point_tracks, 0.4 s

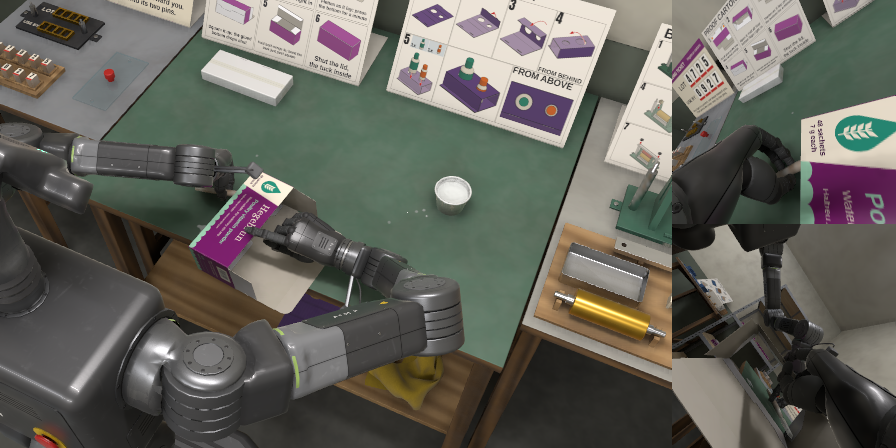R -115 29 1371, -67 -10 74, -62 -48 -63, 0, tips 32 78 95, 29 110 121, 5 40 64, -10 38 59, -22 37 54. L -228 -69 1472, -1 59 81, -5 80 -59, 9, tips 15 -35 124, 24 -58 125, 6 -59 125, -10 -42 56, -22 -42 51. Base. Camera 1976, 1 -59 -81
0: (315.7, 245.8, 1.283)
1: (278.1, 240.8, 1.377)
2: (271.1, 235.9, 1.365)
3: (0.032, 0.078, 0.095)
4: (0.029, 0.110, 0.121)
5: (0.005, 0.040, 0.064)
6: (-0.010, 0.038, 0.059)
7: (-0.022, 0.037, 0.054)
10: (216.1, 149.8, 1.376)
11: (222.2, 194.9, 1.464)
12: (224.2, 184.0, 1.481)
13: (0.015, -0.035, 0.124)
14: (0.024, -0.058, 0.125)
15: (0.006, -0.059, 0.125)
16: (-0.010, -0.042, 0.056)
17: (-0.022, -0.042, 0.051)
base: (0.000, 0.000, 0.000)

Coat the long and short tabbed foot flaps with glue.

0: (315.8, 246.8, 1.285)
1: (278.9, 242.0, 1.380)
2: (271.8, 237.2, 1.368)
3: (0.033, 0.078, 0.095)
4: (0.029, 0.098, 0.125)
10: (213.8, 152.7, 1.372)
11: (220.4, 196.0, 1.463)
12: (221.8, 188.3, 1.475)
13: (0.018, -0.045, 0.120)
14: (0.023, -0.054, 0.124)
15: (0.005, -0.055, 0.123)
16: (-0.011, -0.042, 0.057)
17: (-0.021, -0.041, 0.051)
